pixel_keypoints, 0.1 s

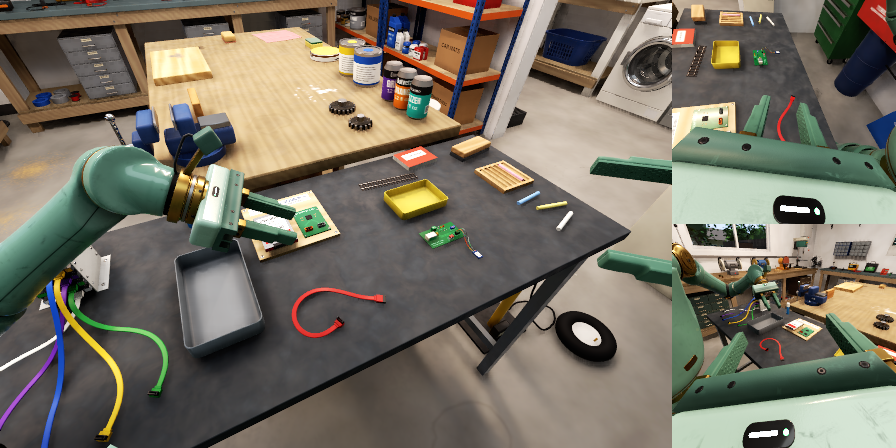R 280 -15 313, -93 -20 31, 33 -81 48, 110. L -72 1 454, 86 25 44, 12 74 -66, 38. Camera 491, 0 -72 -69

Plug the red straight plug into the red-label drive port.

R896514499 L401482543477547542477503540
